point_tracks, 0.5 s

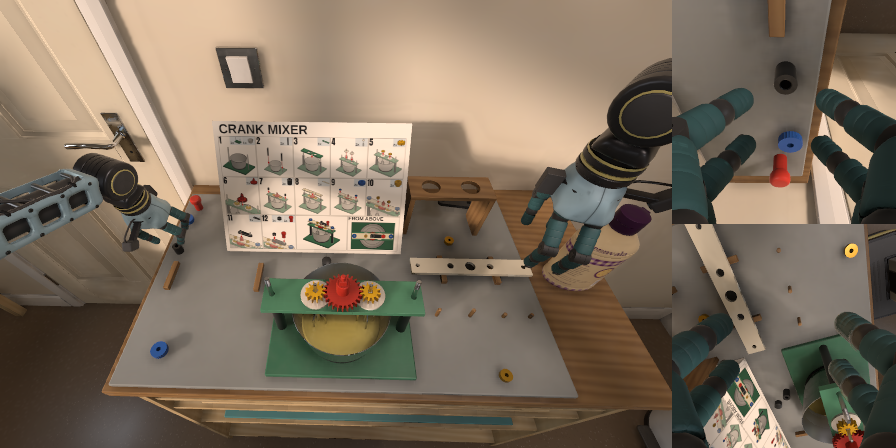R 308 25 472, -1 64 77, -31 73 -61, 65, tips 18 -41 131, 19 41 131, -19 41 131, -19 -41 131. L -380 20 724, 0 44 90, -100 -2 1, 39, tips 19 28 131, 19 -28 131, -19 -28 131, -19 28 131. Base. Head 0 50. Camera 1500, 0 -64 -77
0: (593.3, 179.9, 0.379)
1: (539.7, 219.2, 0.498)
2: (544.8, 262.9, 0.446)
3: (0.018, -0.041, 0.131)
4: (0.019, 0.041, 0.131)
5: (-0.019, 0.041, 0.131)
6: (-0.019, -0.041, 0.131)
10: (139.4, 205.7, 0.616)
11: (155.7, 231.4, 0.724)
12: (181.6, 231.8, 0.723)
13: (0.019, 0.028, 0.131)
14: (0.019, -0.028, 0.131)
15: (-0.019, -0.028, 0.131)
16: (-0.019, 0.028, 0.131)
base: (0.000, 0.000, 0.000)
head: (0.002, 0.873)

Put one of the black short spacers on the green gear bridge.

0: (613.7, 177.7, 0.380)
1: (557.1, 217.8, 0.498)
2: (561.9, 260.5, 0.447)
10: (142.4, 208.7, 0.626)
11: (158.2, 233.3, 0.734)
12: (183.6, 233.6, 0.734)
15: (-0.019, -0.029, 0.131)
16: (-0.019, 0.029, 0.131)
